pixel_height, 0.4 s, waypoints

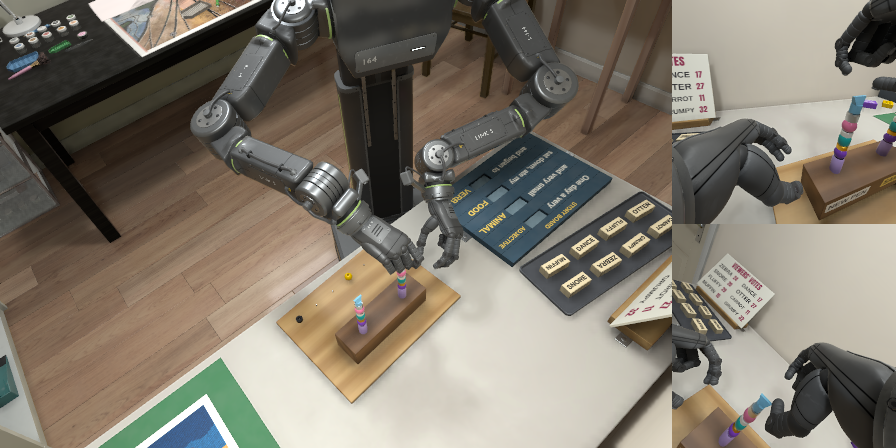R 29 708 476, 25 97 -6, 76 -24 -61, 17, tips 14 19 91, 14 60 92, 5 37 62, -8 34 55, -18 33 50. L 89 803 549, -47 74 -48, -67 5 74, 34, tips 12 -16 104, 20 -63 105, 5 -62 105, -8 -34 56, -18 -33 50. Base. Camera 906, -10 77 63, 99 13 0

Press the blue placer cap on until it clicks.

R411260204477521489501t500500499i500500500m500500500r500500501l500500500 L429256103500500500499t500500500i500500500m500500500r500500500l500500500 B500500500
